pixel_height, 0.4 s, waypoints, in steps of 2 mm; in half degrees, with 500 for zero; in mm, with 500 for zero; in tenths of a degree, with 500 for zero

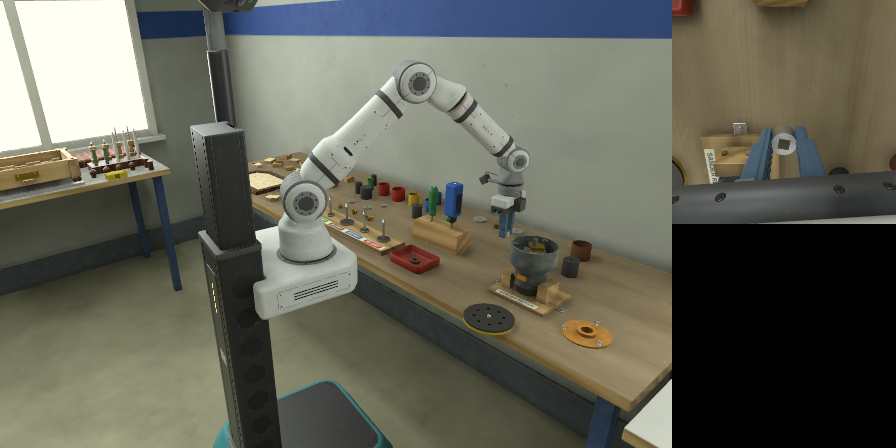R 480 602 1323, 1 100 1, 74 -1 68, 23. Base. Camera 1484, -1 39 92, 100 4 0

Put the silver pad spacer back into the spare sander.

R527220481499484500478 B500500500
